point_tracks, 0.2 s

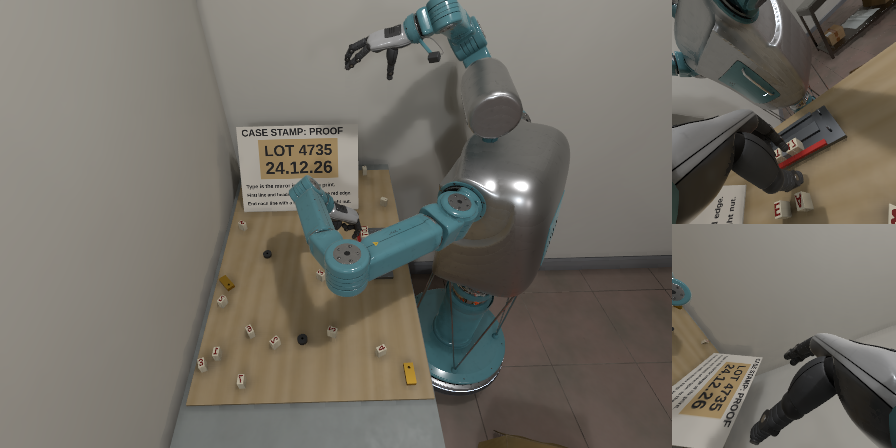R 89 -408 953, -28 37 89, -96 -17 -23, 96, tips 15 -12 123, 21 106 124, 4 106 125. L 30 39 1088, 2 68 73, -97 19 -15, 21, tips 15 -22 125, 15 -72 125, 6 -43 74. Base. Camera 925, -1 -70 -72
0: (386.9, 31.0, 0.847)
1: (388.7, 75.0, 0.966)
2: (347.7, 63.3, 0.940)
3: (0.015, -0.012, 0.123)
4: (0.021, 0.106, 0.124)
5: (0.004, 0.106, 0.125)
10: (344.9, 207.8, 1.000)
11: (338.4, 237.3, 1.085)
12: (351.5, 234.7, 1.091)
13: (0.015, -0.022, 0.125)
14: (0.015, -0.072, 0.125)
15: (0.006, -0.043, 0.074)
base: (0.000, 0.000, 0.000)

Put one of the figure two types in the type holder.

0: (386.9, 31.1, 0.847)
1: (388.7, 75.1, 0.967)
2: (347.8, 63.4, 0.940)
10: (322.6, 208.5, 0.978)
11: (317.1, 240.2, 1.058)
12: (329.7, 235.6, 1.071)
13: (0.016, -0.022, 0.125)
